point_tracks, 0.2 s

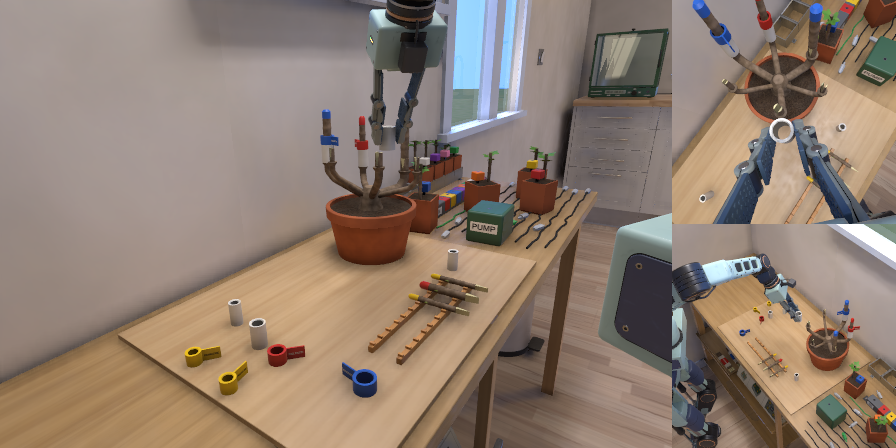R 88 -156 704, -5 67 74, 98 -10 16, 26. Camera 376, -4 -94 -33
0: (400.0, 59.9, 0.615)
1: (374.6, 129.8, 0.700)
2: (401.3, 128.0, 0.708)

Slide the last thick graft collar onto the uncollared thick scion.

0: (404.9, 47.7, 0.650)
1: (381.5, 115.0, 0.738)
2: (406.0, 113.5, 0.743)
